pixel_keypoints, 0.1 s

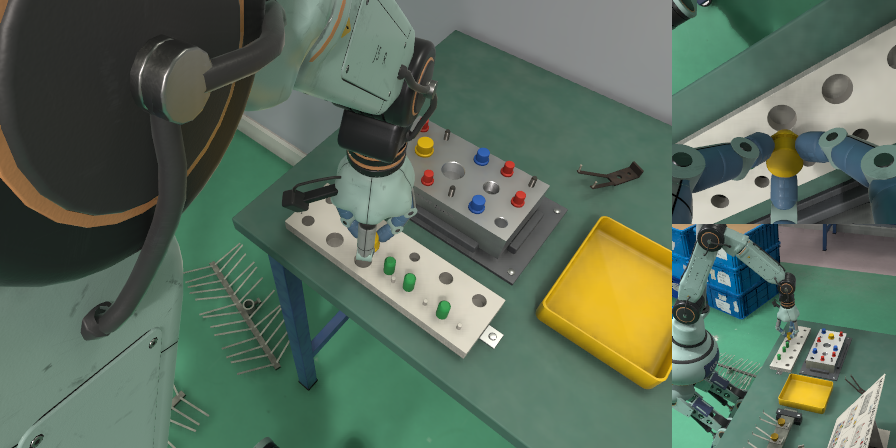R 43 17 634, 1 57 82, 18 -81 56, 17, tips 0 -16 146, 15 9 146, -15 9 146. Base. Camera 591, -2 -57 -82

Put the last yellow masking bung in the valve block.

R566385480556496489559476476t500512494i486492492m515492492 B500500500
